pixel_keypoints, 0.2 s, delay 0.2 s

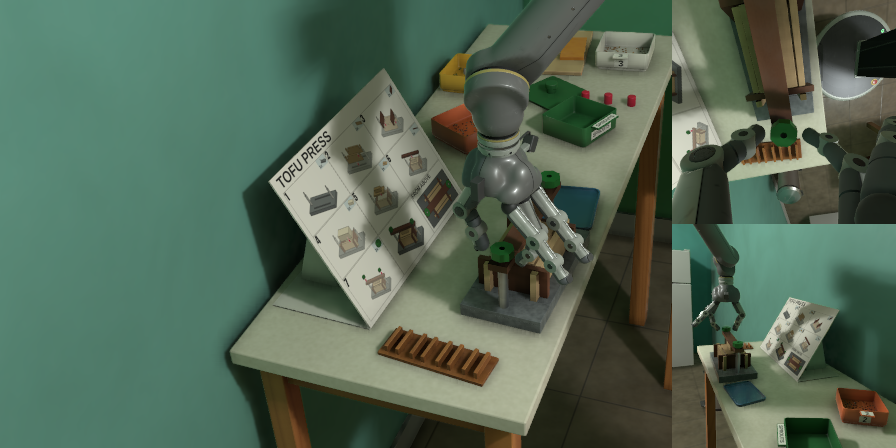R 256 34 1463, 12 82 56, 75 29 -60, 50, tips 0 -38 176, 30 124 158, 0 35 178, -30 125 157. Base. Camera 1015, -12 -82 -55

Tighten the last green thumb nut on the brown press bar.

R662431501651523496677537505t500511500i500501499m500488500r500500500 B500500500
